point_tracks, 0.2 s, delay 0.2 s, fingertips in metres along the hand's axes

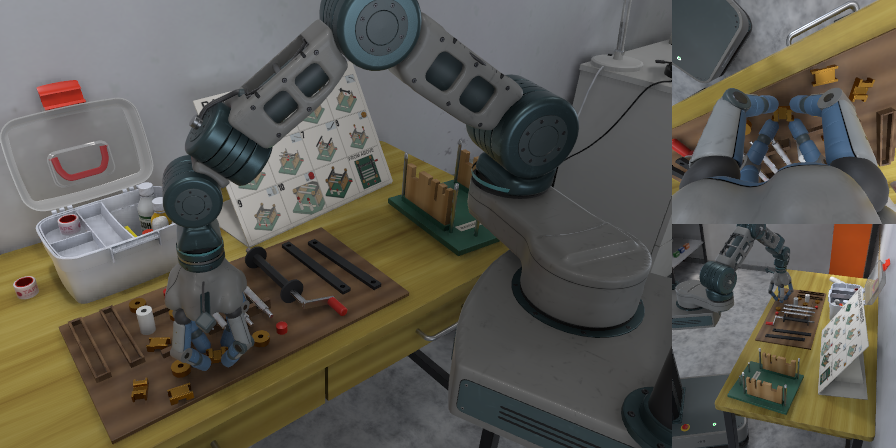R -176 182 818, 0 85 52, -84 -29 46, 28, tips 0 -24 157, 24 0 157, 0 23 157, -24 0 157. Base. Camera 624, 0 -85 -52
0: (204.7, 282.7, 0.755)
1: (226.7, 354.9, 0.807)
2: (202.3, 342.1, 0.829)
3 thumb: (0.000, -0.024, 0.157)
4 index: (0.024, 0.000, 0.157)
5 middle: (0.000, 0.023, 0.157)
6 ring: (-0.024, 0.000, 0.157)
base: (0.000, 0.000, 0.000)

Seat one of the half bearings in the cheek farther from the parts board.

0: (229.0, 248.5, 0.769)
1: (245.7, 319.3, 0.825)
2: (230.3, 310.6, 0.841)
3 thumb: (0.000, -0.020, 0.155)
4 index: (0.019, 0.000, 0.155)
5 middle: (0.000, 0.018, 0.155)
6 ring: (-0.019, 0.000, 0.155)
